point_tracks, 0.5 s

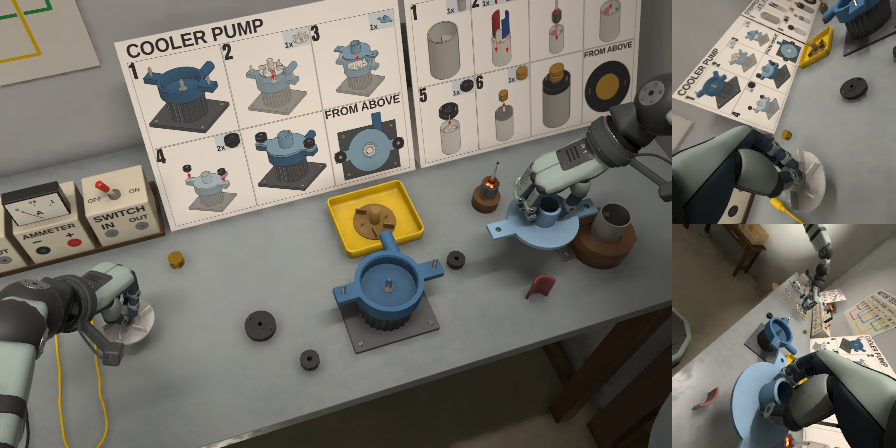R 280 -17 858, 1 57 82, -100 8 -4, 26, tips 14 18 105, 18 57 105, 3 57 106, -10 51 102. L -279 118 864, 0 56 83, -31 79 -53, 3, tips 14 -31 104, 17 -42 105, 3 -51 106, -10 -42 102. Base. Camera 863, 0 -56 -83
0: (571.0, 151.1, 0.759)
1: (561.8, 209.0, 0.859)
2: (527.9, 211.7, 0.857)
3: (0.014, 0.018, 0.105)
4: (0.018, 0.057, 0.105)
5: (0.003, 0.057, 0.106)
6: (-0.010, 0.051, 0.102)
10: (99.8, 266.2, 0.764)
11: (123.0, 318.6, 0.858)
12: (131.2, 303.7, 0.870)
13: (0.014, -0.031, 0.104)
14: (0.017, -0.042, 0.105)
15: (0.003, -0.051, 0.106)
16: (-0.010, -0.042, 0.102)
base: (0.000, 0.000, 0.000)

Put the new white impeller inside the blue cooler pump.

0: (571.2, 150.9, 0.759)
1: (556.6, 209.3, 0.859)
2: (533.4, 211.1, 0.858)
3: (0.014, 0.038, 0.099)
4: (0.017, 0.047, 0.102)
5: (0.004, 0.048, 0.102)
10: (138.3, 227.6, 0.709)
11: (159.2, 286.8, 0.804)
12: (167.0, 273.7, 0.814)
13: (0.012, -0.040, 0.101)
14: (0.017, -0.040, 0.104)
15: (0.004, -0.042, 0.102)
